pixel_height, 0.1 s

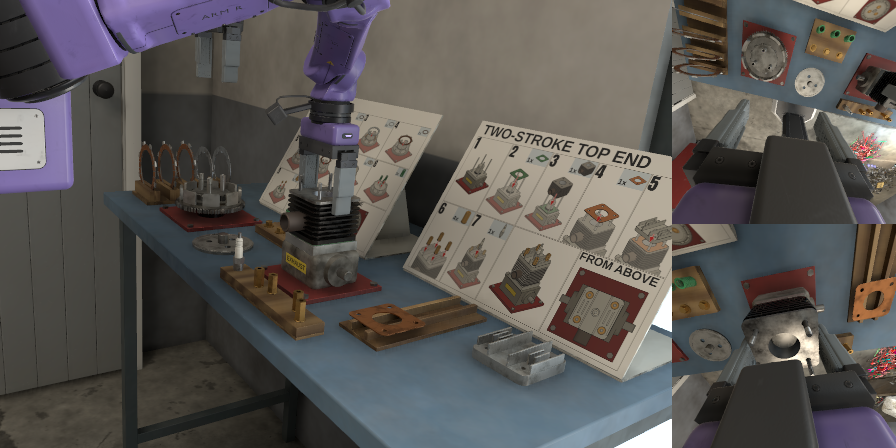R 0 232 940, 0 100 0, 56 0 -83, 85. L -219 67 1184, 0 100 0, 61 0 -79, 94. Base. Camera 371, 2 28 96, 100 -8 0

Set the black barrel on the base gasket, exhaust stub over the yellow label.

R323199138500500501509 L215072304 B500500500
